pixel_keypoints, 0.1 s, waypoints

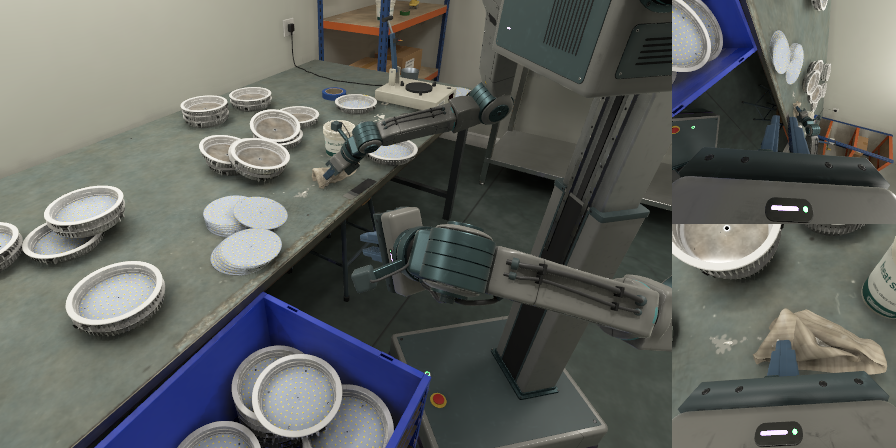R -24 -152 1281, -53 41 75, 57 -49 66, 0. L 54 32 648, -38 -4 92, -20 -97 -13, 12. Camera 1412, -1 -81 -59

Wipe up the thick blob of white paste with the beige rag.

R503399500481432500485428500 L576540501531514500535543501
